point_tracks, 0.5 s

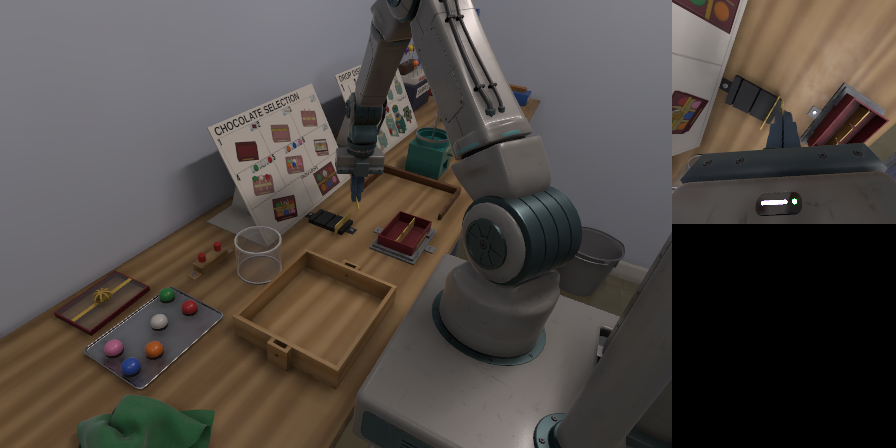R 50 -70 1080, -6 82 57, 99 0 10, 1. Base. Camera 636, 6 -82 -56
0: (359.4, 150.9, 1.012)
1: (351.0, 194.8, 1.079)
2: (359.2, 194.9, 1.081)
base: (0.000, 0.000, 0.000)

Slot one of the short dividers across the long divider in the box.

0: (380.0, 154.3, 1.003)
1: (370.9, 199.3, 1.067)
2: (377.9, 197.8, 1.074)
